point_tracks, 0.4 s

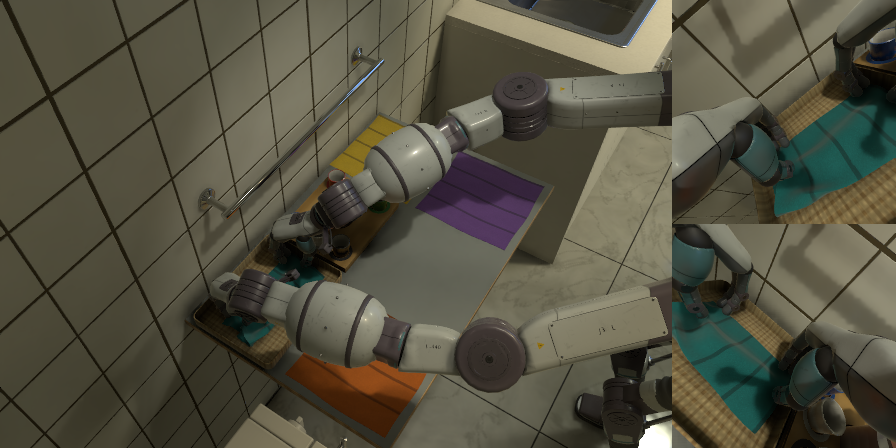R -101 83 1546, 1 64 77, -94 -27 23, 31, tips 22 33 153, 30 84 155, 6 85 154. L -219 203 1455, 2 63 78, 73 52 -44, 25, tips 22 -36 152, 30 -81 153, 6 -83 154. Base. Camera 1278, -2 -63 -78
0: (290.0, 225.9, 1.454)
1: (303.0, 260.6, 1.540)
2: (283.3, 254.6, 1.552)
3: (0.022, 0.033, 0.153)
4: (0.030, 0.084, 0.155)
5: (0.006, 0.085, 0.154)
10: (230.3, 283.4, 1.361)
11: (245.0, 318.7, 1.445)
12: (231.7, 307.0, 1.465)
13: (0.022, -0.036, 0.152)
14: (0.030, -0.081, 0.153)
15: (0.006, -0.083, 0.154)
base: (0.000, 0.000, 0.000)

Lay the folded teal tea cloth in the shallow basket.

0: (289.8, 227.3, 1.458)
1: (303.1, 262.0, 1.544)
2: (282.7, 255.7, 1.556)
3: (0.021, 0.031, 0.153)
5: (0.006, 0.084, 0.154)
10: (229.9, 283.6, 1.362)
11: (244.6, 318.9, 1.445)
12: (231.3, 307.1, 1.466)
13: (0.022, -0.035, 0.152)
14: (0.030, -0.081, 0.154)
15: (0.006, -0.082, 0.154)
